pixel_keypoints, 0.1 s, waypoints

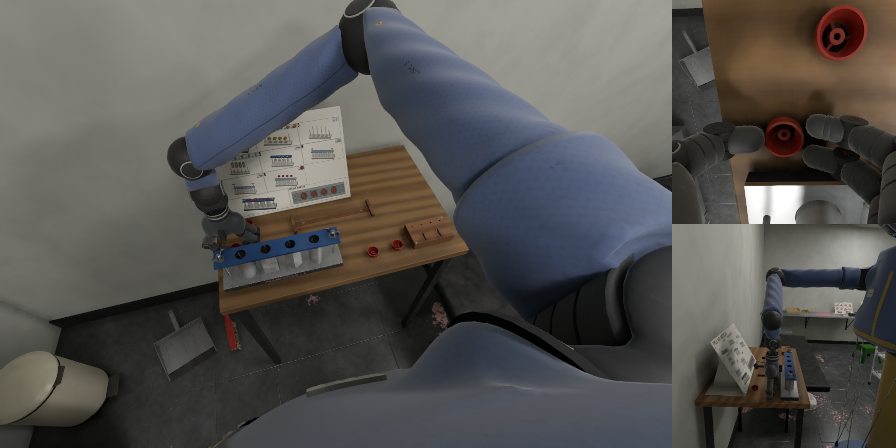R -306 78 902, -1 59 81, 99 -13 11, 34, tips 0 -29 158, 15 28 160, -15 28 160. Head -22 53. Camera 782, 0 -59 -81

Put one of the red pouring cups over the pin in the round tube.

R388503499393538501407534499t500502500i500495500m500495500 E501497
